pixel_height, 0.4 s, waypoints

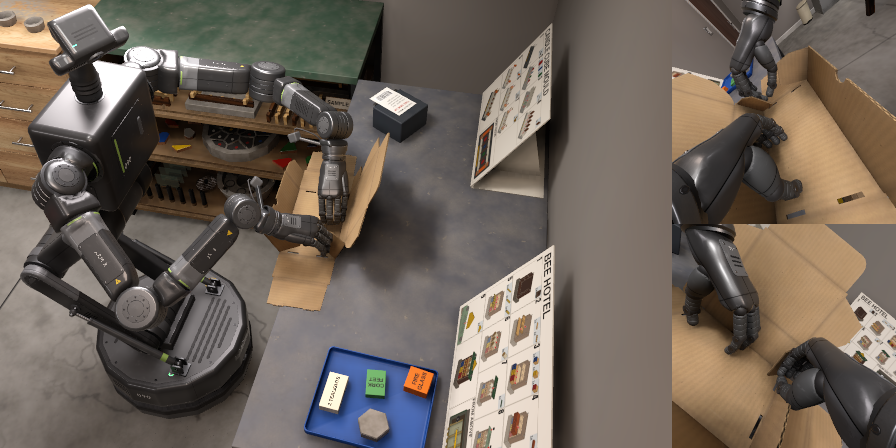R -74 1210 1005, 27 96 8, 96 -27 1, 2, tips 17 46 118, 20 59 122, 4 66 123, -12 69 122, -27 71 109. L -43 1234 1142, 1 100 -1, 8 1 100, 64, tips 15 -5 124, 21 -84 125, 4 -86 125, -12 -87 122, -27 -89 109. Base. Camera 1250, -1 75 66, 100 2 0

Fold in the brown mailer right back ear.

R314243040498500500518t498484505i501506503m500500501r500500500l500500500 L327212002499500501497t501497500i500499500m500500500r500500500l500500500 B500500500
